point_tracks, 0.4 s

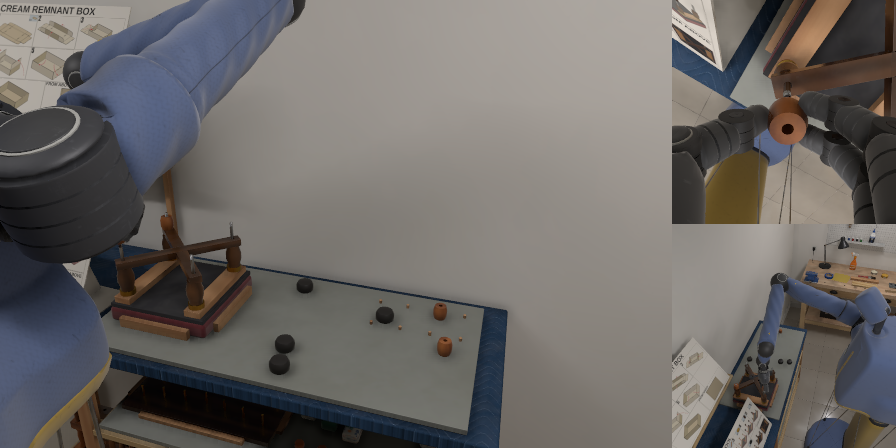R -506 16 1274, -2 91 41, 98 -7 20, 21, tips 0 -22 176, 15 21 178, -15 22 178. Base. Camera 801, 1 -91 -41
0: (107.6, 180.8, 1.225)
1: (105.6, 230.6, 1.270)
2: (124.6, 229.4, 1.278)
3: (0.000, -0.022, 0.176)
4: (0.015, 0.021, 0.178)
5: (-0.015, 0.022, 0.178)
base: (0.000, 0.000, 0.000)

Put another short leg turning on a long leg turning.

0: (109.1, 180.1, 1.236)
1: (109.4, 229.4, 1.281)
2: (121.7, 228.8, 1.287)
3: (0.000, -0.013, 0.172)
4: (0.015, 0.015, 0.175)
5: (-0.015, 0.014, 0.176)
